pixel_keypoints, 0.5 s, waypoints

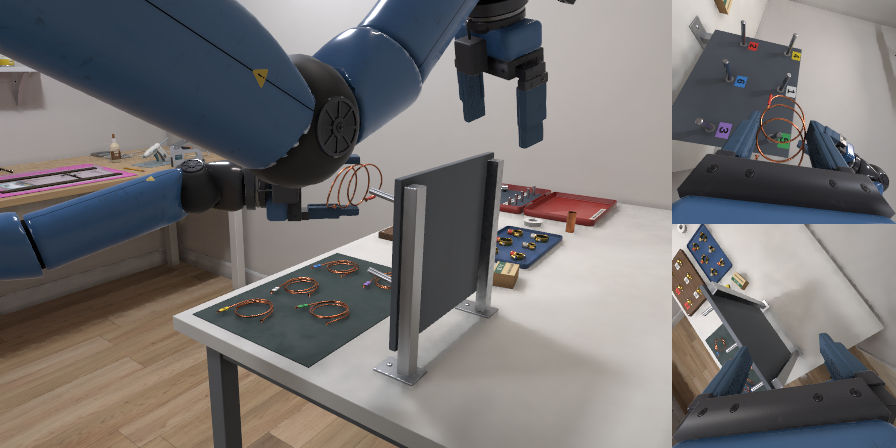R 203 -126 646, 23 79 57, 42 45 -79, 94. L 21 -57 770, 99 -2 11, 1 -96 -27, 65. Camera 1227, 0 -96 -29

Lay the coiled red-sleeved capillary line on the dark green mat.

R657200500 L427455522510427502505500520
